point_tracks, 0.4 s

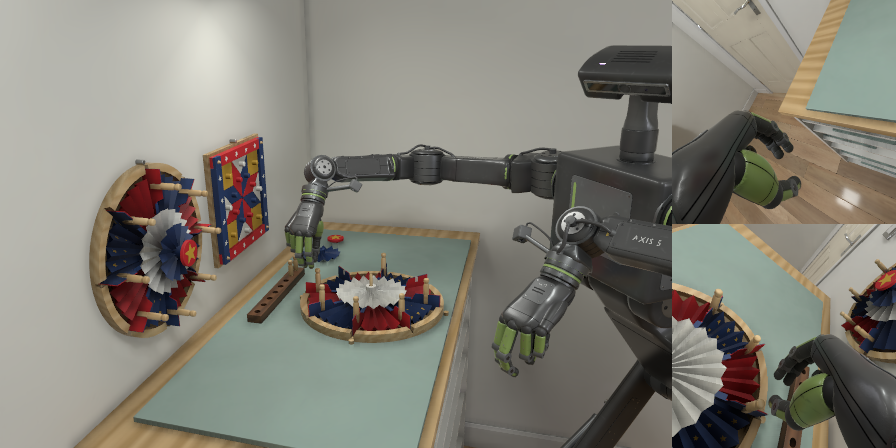R -60 87 1412, 3 95 32, -38 31 -87, 19, tips 16 30 123, 23 64 125, 6 65 125, -10 40 65, -21 39 59. L 287 214 917, 3 95 31, 84 -19 50, 30, tips 15 -24 124, 24 -69 126, 6 -69 125, -10 -40 66, -22 -39 59. Base. Camera 1511, -3 -95 -32
0: (307.8, 211.6, 1.374)
1: (313.5, 256.3, 1.429)
2: (306.7, 262.2, 1.395)
3: (0.016, 0.030, 0.123)
4: (0.023, 0.064, 0.125)
5: (0.006, 0.065, 0.125)
6: (-0.010, 0.040, 0.065)
7: (-0.021, 0.039, 0.059)
10: (524.6, 289.7, 0.880)
11: (529.6, 355.2, 0.930)
12: (507.7, 365.0, 0.905)
13: (0.015, -0.024, 0.124)
14: (0.024, -0.069, 0.126)
15: (0.006, -0.069, 0.125)
16: (-0.010, -0.040, 0.066)
17: (-0.022, -0.039, 0.059)
base: (0.000, 0.000, 0.000)

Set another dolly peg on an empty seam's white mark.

0: (301.1, 207.7, 1.417)
1: (310.1, 251.9, 1.468)
2: (296.5, 256.2, 1.444)
3: (0.015, 0.029, 0.124)
4: (0.023, 0.065, 0.125)
5: (0.006, 0.065, 0.126)
6: (-0.010, 0.040, 0.066)
7: (-0.021, 0.039, 0.060)
10: (525.9, 289.0, 0.880)
11: (530.7, 354.5, 0.930)
12: (508.7, 364.3, 0.905)
13: (0.015, -0.025, 0.124)
16: (-0.010, -0.040, 0.065)
17: (-0.021, -0.039, 0.059)
